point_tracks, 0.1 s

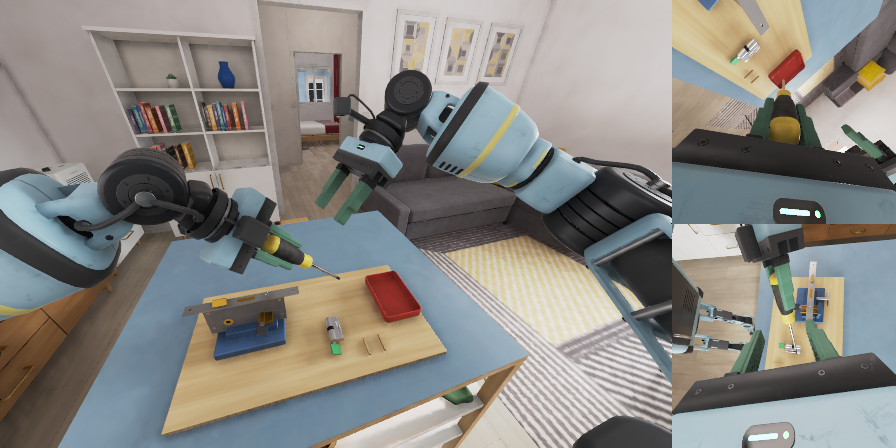R -7 -27 383, -58 81 8, -51 -44 74, 58. L -81 50 384, 58 45 68, 35 -89 29, 29. Base. Camera 507, 0 -86 -51
0: (372.8, 148.2, 0.373)
1: (343.3, 216.7, 0.354)
2: (320.6, 198.9, 0.412)
10: (223.3, 220.8, 0.303)
11: (293.6, 239.4, 0.391)
12: (282.0, 265.9, 0.377)
base: (0.000, 0.000, 0.000)

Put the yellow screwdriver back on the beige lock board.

0: (372.1, 148.8, 0.373)
1: (342.6, 217.2, 0.355)
2: (320.1, 199.4, 0.412)
10: (224.0, 226.3, 0.303)
11: (293.7, 249.4, 0.384)
12: (287.3, 259.3, 0.383)
